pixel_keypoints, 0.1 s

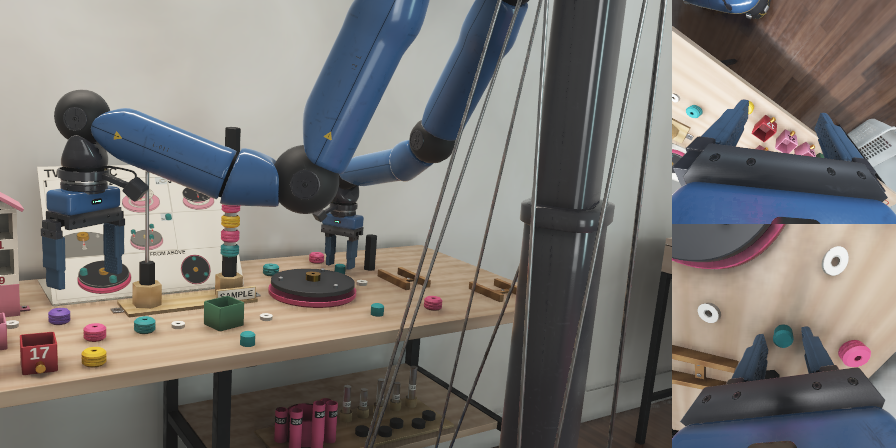R 11 95 1862, -5 98 21, -86 -15 49, 49. L -363 69 1073, -6 98 21, -51 15 -85, 94. Base. Camera 1273, 6 -98 -21

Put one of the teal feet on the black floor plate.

R506491501513563502493557500 L249448500 B500500500
